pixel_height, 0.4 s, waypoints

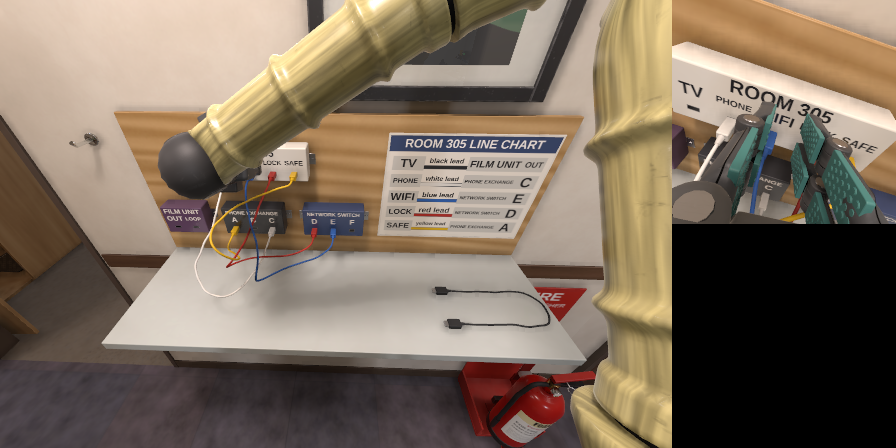R -194 230 544, -4 36 93, 100 0 4, 27. Head -7 36. Camera 573, 0 59 81, 100 0 0

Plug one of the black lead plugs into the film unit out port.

R268160357487468497500
